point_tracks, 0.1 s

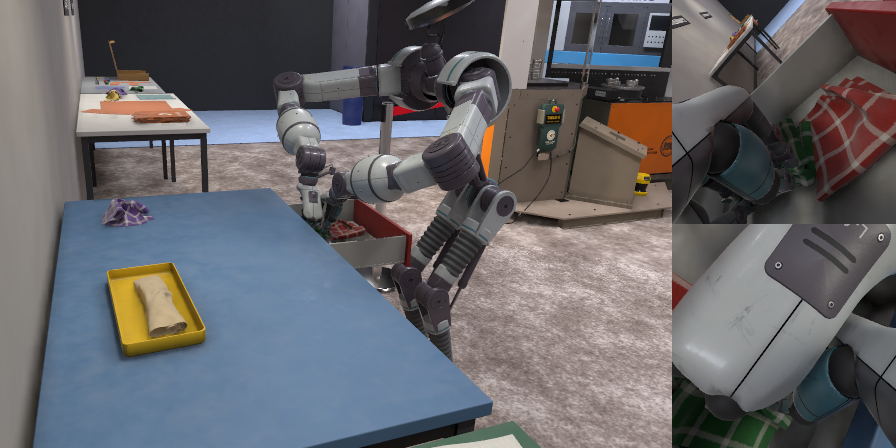R -117 21 1982, -39 69 61, 30 72 -62, 0, tips 21 47 153, 28 65 155, 5 60 154. L -44 12 2013, -28 88 40, 36 48 -80, 0, tips 19 -45 153, 32 -62 155, 5 -63 154. Base. Camera 1433, 4 -94 -33
0: (313.9, 204.5, 1.909)
1: (300.4, 227.0, 1.988)
2: (301.9, 231.3, 1.976)
3: (0.021, 0.047, 0.153)
4: (0.028, 0.065, 0.155)
5: (0.005, 0.060, 0.154)
10: (331.8, 195.9, 1.965)
11: (323.4, 227.9, 2.005)
12: (321.5, 225.2, 2.021)
13: (0.019, -0.045, 0.153)
14: (0.032, -0.062, 0.155)
15: (0.005, -0.063, 0.154)
base: (0.000, 0.000, 0.000)

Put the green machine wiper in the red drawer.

0: (314.7, 206.1, 1.902)
1: (301.1, 228.7, 1.982)
2: (302.6, 232.9, 1.969)
3: (0.026, 0.079, 0.139)
4: (0.029, 0.041, 0.145)
5: (0.007, 0.050, 0.149)
10: (332.6, 197.7, 1.959)
11: (324.2, 229.7, 1.999)
12: (322.2, 226.9, 2.015)
13: (0.025, -0.078, 0.139)
14: (0.028, -0.041, 0.144)
15: (0.007, -0.053, 0.149)
